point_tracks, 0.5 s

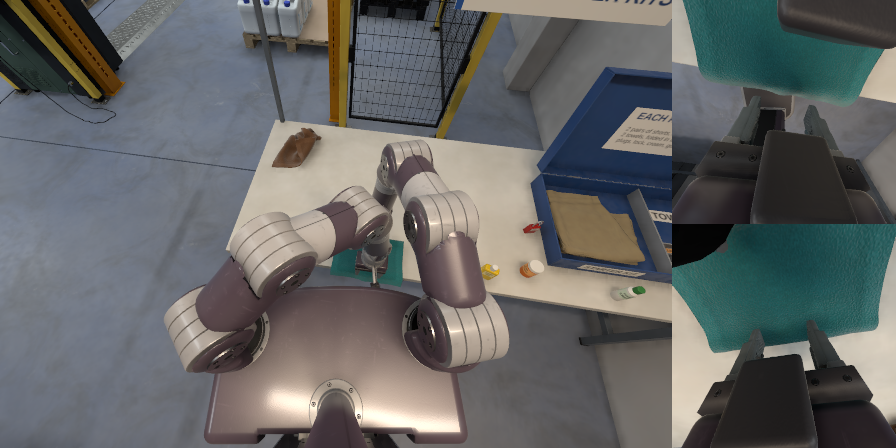R 130 60 998, 0 48 88, -99 -14 8, 63. L 110 163 916, 1 46 89, 99 14 -8, 64. Base. Head 0 62. Camera 1751, 0 -47 -88
0: (374.2, 223.9, 0.892)
1: (381.1, 240.8, 0.995)
2: (358.9, 237.5, 1.001)
10: (371.3, 258.8, 0.809)
11: (379.5, 272.8, 0.913)
12: (355.2, 268.9, 0.919)
base: (0.000, 0.000, 0.000)
head: (-0.001, 1.084)

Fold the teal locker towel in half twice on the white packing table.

0: (373.4, 226.7, 0.915)
1: (380.2, 242.8, 1.017)
2: (358.6, 239.6, 1.023)
10: (370.9, 259.2, 0.822)
11: (379.1, 272.9, 0.926)
12: (355.1, 269.1, 0.933)
